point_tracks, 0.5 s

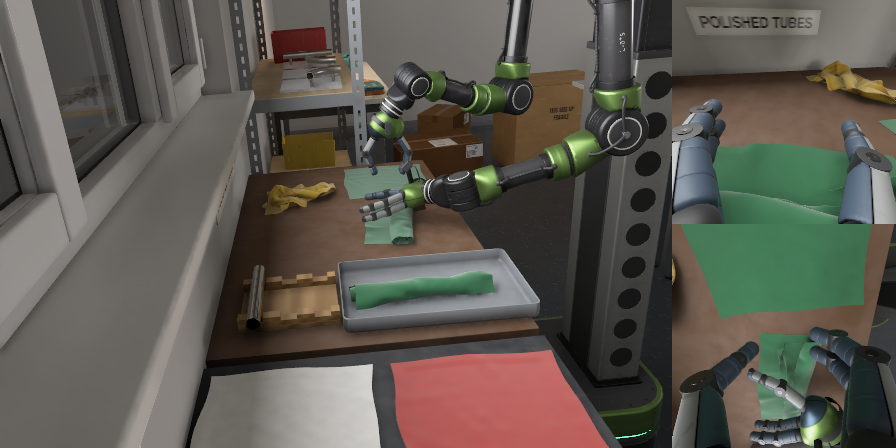R 138 -147 1557, 8 92 39, 100 -8 0, 56, tips 0 -37 145, 12 36 146, -12 36 147. L 80 -47 1435, -96 22 19, 11 -31 94, 126, tips 0 75 146, 12 -74 146, -12 -74 146. Base. Camera 1370, -7 -92 -39
0: (385.3, 122.8, 1.511)
1: (373.0, 168.7, 1.557)
2: (401.5, 166.3, 1.557)
3: (0.000, -0.037, 0.145)
4: (0.012, 0.036, 0.146)
5: (-0.012, 0.036, 0.147)
10: (416.1, 192.4, 1.412)
11: (369.4, 195.7, 1.504)
12: (365.8, 212.7, 1.366)
13: (0.000, 0.075, 0.146)
14: (0.012, -0.074, 0.146)
15: (-0.012, -0.074, 0.146)
base: (0.000, 0.000, 0.000)

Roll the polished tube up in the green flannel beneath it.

10: (433.3, 188.5, 1.405)
11: (385.3, 191.9, 1.496)
12: (383.3, 208.6, 1.359)
